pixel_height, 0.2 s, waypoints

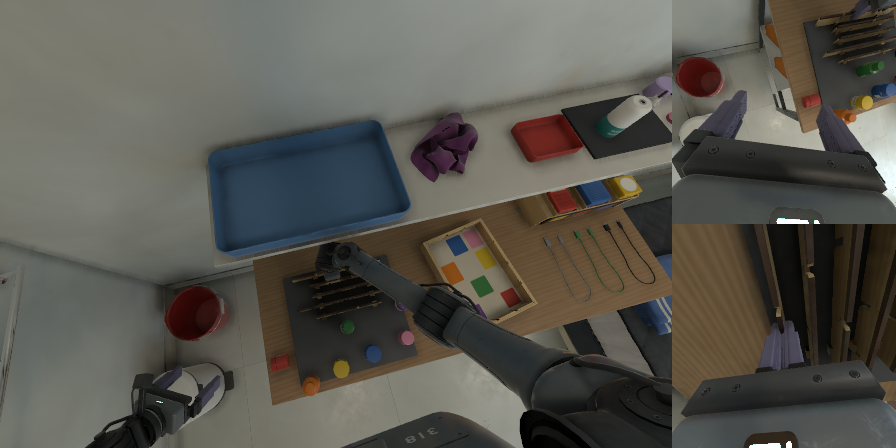R -21 991 204, 0 100 0, 23 0 -97, 4. L -336 755 -104, 20 87 46, 97 -12 -20, 94. Base. Head -17 69. Camera 1036, 0 93 36, 100 0 0

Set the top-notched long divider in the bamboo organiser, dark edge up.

R332267104528501506496 L195377281 B500500500 E500500
